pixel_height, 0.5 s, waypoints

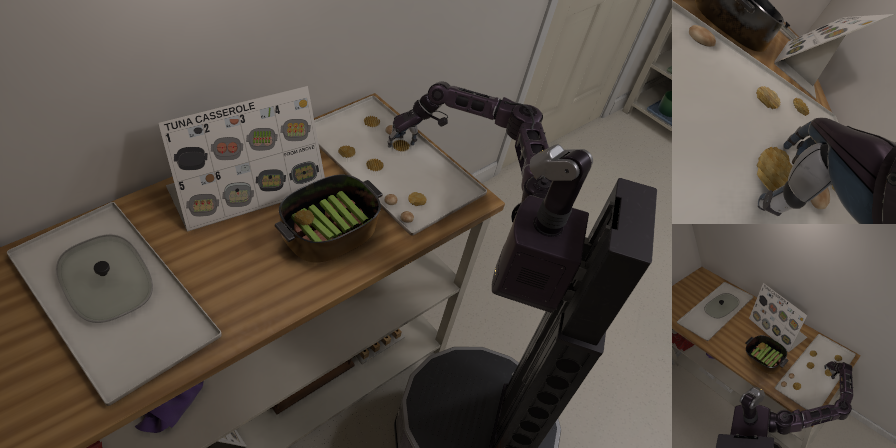R 294 1382 1594, -1 100 0, -98 -1 -22, 42, tips 12 2 104, 13 77 105, 5 37 62, -8 34 56, -18 33 50. Base. Camera 1398, 5 74 67, 100 -6 0

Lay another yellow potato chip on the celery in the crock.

R400143013500499500481t501505500i500492500m500500500l501500500 B500500500
